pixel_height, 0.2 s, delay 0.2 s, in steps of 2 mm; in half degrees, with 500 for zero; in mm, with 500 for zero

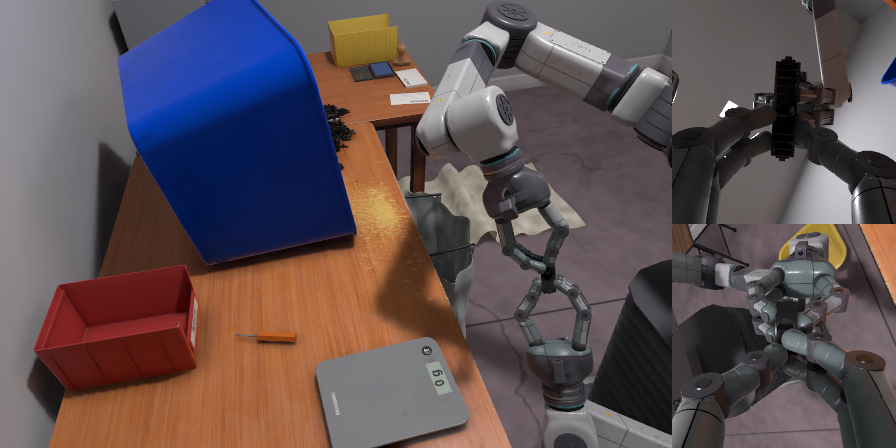R 271 555 549, 39 83 -40, -86 49 17, 0, tips 0 -6 144, 12 7 146, -12 6 146. L 276 585 519, -9 -81 58, -92 30 26, 12, tips 0 15 145, 12 -14 146, -12 -14 146. Camera 1512, -5 64 77, 100 8 0

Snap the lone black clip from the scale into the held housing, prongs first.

R540259477500500501500t500507497i500495498m500495498 L549286463500500500488t500475487i500519491m500520491
